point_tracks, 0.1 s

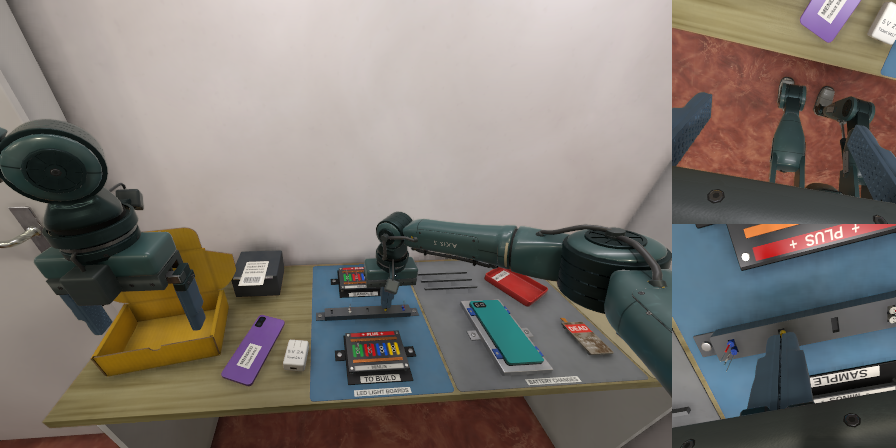R 122 190 636, 1 85 52, -100 4 -4, 0. L -240 123 333, 0 85 52, 100 -3 5, 110. Base. Camera 537, 0 -85 -52
0: (390.0, 262.6, 0.573)
1: (389.1, 300.5, 0.636)
2: (381.0, 300.9, 0.635)
10: (104.7, 243.1, 0.271)
11: (199.7, 317.0, 0.336)
12: (94.9, 321.7, 0.330)
base: (0.000, 0.000, 0.000)

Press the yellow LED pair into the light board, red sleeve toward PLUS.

0: (391.9, 257.2, 0.558)
1: (390.8, 296.6, 0.621)
2: (382.5, 297.0, 0.620)
10: (104.4, 243.2, 0.271)
11: (199.6, 317.1, 0.336)
12: (94.7, 321.8, 0.330)
